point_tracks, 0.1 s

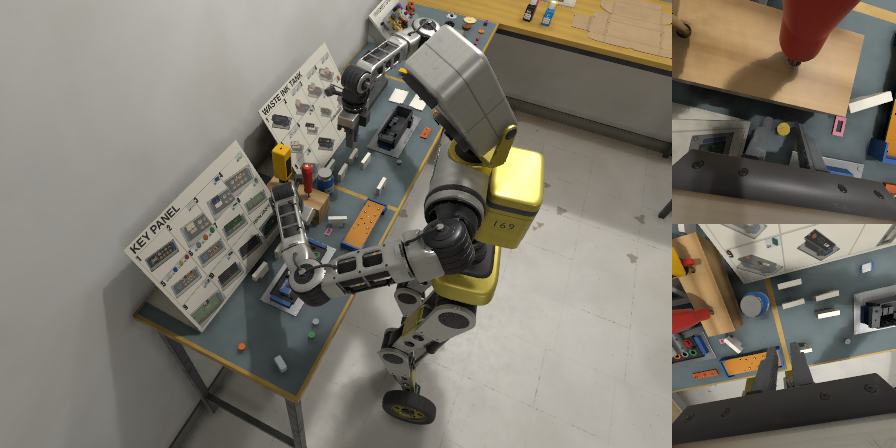R 46 -245 1354, -2 62 79, 44 -70 56, 18. L -104 -3 1388, 14 34 93, 90 35 -26, 33. Base. Camera 1960, 2 -62 -78
0: (352.9, 106.1, 1.259)
1: (348.0, 143.4, 1.343)
2: (353.5, 135.5, 1.364)
10: (291.7, 207.1, 1.276)
11: (308.4, 225.2, 1.381)
12: (292.8, 219.0, 1.395)
base: (0.000, 0.000, 0.000)

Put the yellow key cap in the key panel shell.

10: (291.7, 207.1, 1.276)
11: (307.3, 224.8, 1.382)
12: (293.9, 219.4, 1.394)
